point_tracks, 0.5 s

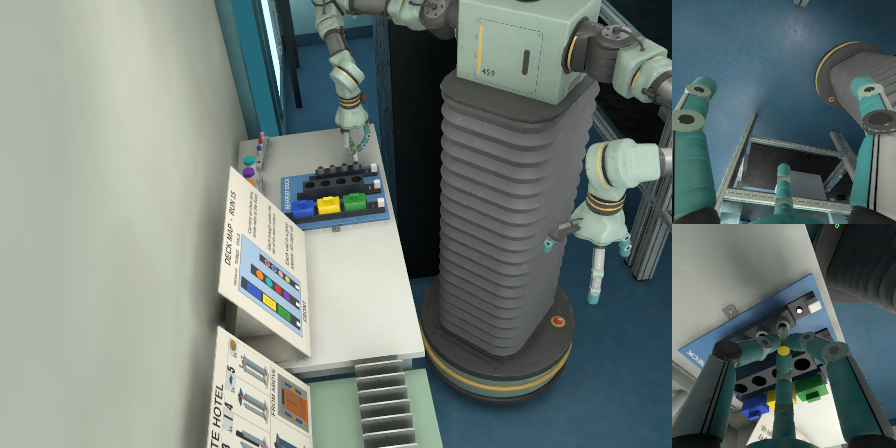R 55 -226 1754, 11 73 67, 58 50 -64, 9, tips 0 -12 146, 10 6 146, -12 7 146. L 480 76 1125, 11 73 68, -75 -38 53, 142, tips 0 82 147, 71 -41 147, -71 -41 147. Base. Camera 1136, -11 -73 -67
0: (350.0, 112.0, 1.673)
1: (350.8, 144.6, 1.763)
2: (356.7, 148.8, 1.745)
3: (0.000, -0.012, 0.146)
4: (0.010, 0.006, 0.146)
5: (-0.012, 0.007, 0.146)
10: (599.3, 216.4, 1.044)
11: (546.8, 245.7, 1.169)
12: (630.5, 281.5, 1.082)
13: (0.000, 0.082, 0.147)
14: (0.071, -0.041, 0.147)
15: (-0.071, -0.041, 0.147)
base: (0.000, 0.000, 0.000)

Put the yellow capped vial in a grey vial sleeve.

0: (350.6, 114.3, 1.682)
1: (351.5, 147.7, 1.768)
2: (355.6, 150.6, 1.755)
3: (0.000, -0.008, 0.143)
4: (0.003, 0.002, 0.143)
5: (-0.005, 0.003, 0.142)
10: (599.1, 216.4, 1.044)
11: (546.7, 245.7, 1.169)
12: (630.4, 281.4, 1.082)
